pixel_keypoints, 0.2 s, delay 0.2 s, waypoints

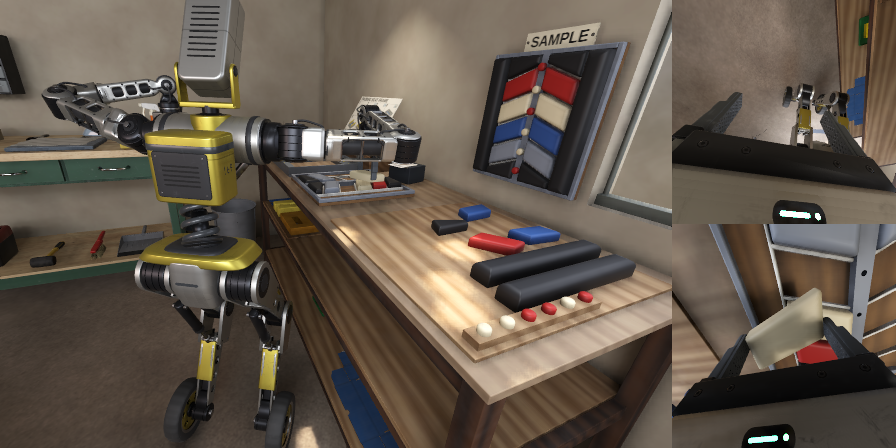R 113 -186 1162, -2 94 35, -38 -33 86, 99. L -590 -284 1153, -3 92 39, 99 9 -12, 110. Base. Camera 364, 3 -92 -39

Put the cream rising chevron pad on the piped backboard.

R522368571526419580514410565 L335332501 B500500500
